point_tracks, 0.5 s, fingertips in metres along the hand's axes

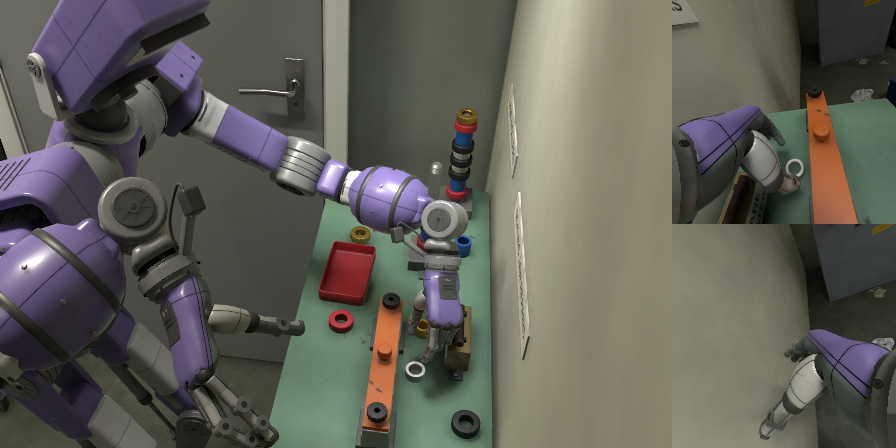R -56 156 735, 85 44 30, -21 80 -56, 96, tips 15 -12 123, 21 106 124, 4 106 125, -13 107 122. L 147 210 1290, -28 78 56, -25 -62 74, 33, tips 15 -13 124, 15 -80 125, 6 -44 74, -10 -40 67. Base. Camera 1852, 0 -76 -65
0: (169.3, 331.2, 0.699)
1: (293.1, 327.2, 0.768)
2: (263.4, 433.7, 0.703)
3 thumb: (0.015, -0.012, 0.123)
4 index: (0.021, 0.106, 0.124)
5 middle: (0.004, 0.106, 0.125)
6 ring: (-0.013, 0.107, 0.122)
10: (442.9, 292.4, 1.223)
11: (413.3, 330.9, 1.310)
12: (423.6, 353.5, 1.270)
13 thumb: (0.015, -0.013, 0.124)
14 index: (0.015, -0.080, 0.125)
15 middle: (0.006, -0.044, 0.074)
16 ring: (-0.010, -0.040, 0.067)
base: (0.000, 0.000, 0.000)

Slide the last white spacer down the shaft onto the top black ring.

0: (169.4, 331.0, 0.699)
1: (293.1, 326.8, 0.768)
2: (263.6, 433.3, 0.703)
10: (441.5, 308.7, 1.231)
11: (412.6, 345.0, 1.320)
12: (422.0, 368.3, 1.280)
15 middle: (0.005, -0.044, 0.074)
16 ring: (-0.010, -0.039, 0.066)
